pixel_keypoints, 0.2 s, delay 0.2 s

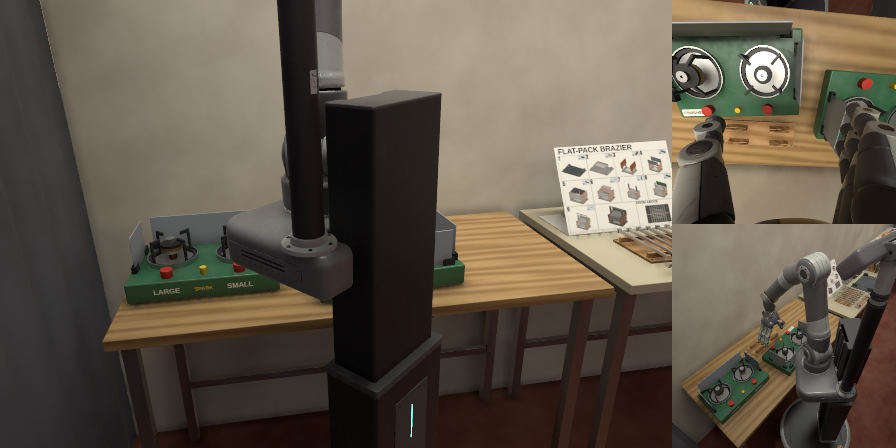R -31 -121 1343, 1 93 36, -99 7 -15, 152, tips 0 -93 176, 30 90 178, 0 90 178, -30 91 178. Base. Camera 656, -3 -93 -36

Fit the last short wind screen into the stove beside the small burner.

R491373501524435501461442501t500500500i500500500m500500500r500500500
